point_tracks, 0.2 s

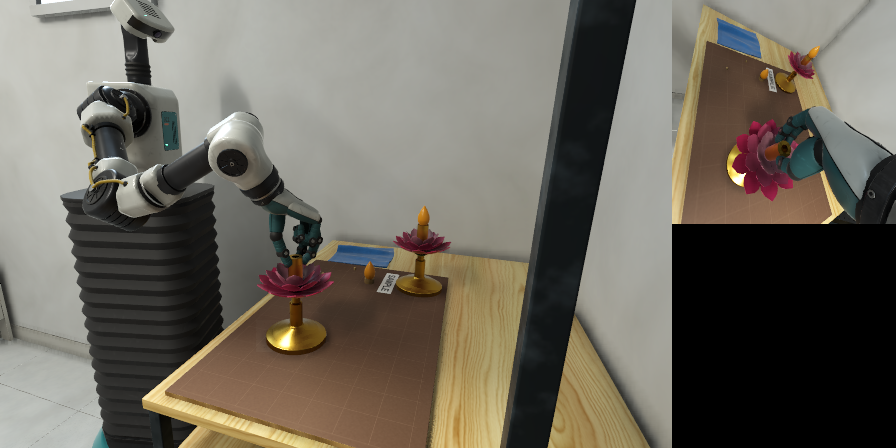R -76 62 678, -1 97 26, 80 -15 59, 16, tips 9 31 123, 24 61 124, 6 64 124, -9 41 58, -21 40 52. Base. Camera 407, 1 -97 -26
0: (292.1, 191.8, 0.647)
1: (284.5, 258.7, 0.668)
2: (301.6, 254.8, 0.689)
3: (0.009, 0.031, 0.123)
4: (0.024, 0.061, 0.124)
5: (0.006, 0.064, 0.124)
6: (-0.009, 0.041, 0.058)
7: (-0.021, 0.040, 0.052)
base: (0.000, 0.000, 0.000)

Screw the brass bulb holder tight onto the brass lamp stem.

0: (292.4, 193.3, 0.648)
1: (287.9, 258.9, 0.675)
2: (299.1, 257.4, 0.683)
3: (0.021, 0.061, 0.111)
4: (0.021, 0.048, 0.119)
5: (0.006, 0.049, 0.118)
6: (-0.010, 0.041, 0.058)
7: (-0.020, 0.040, 0.052)
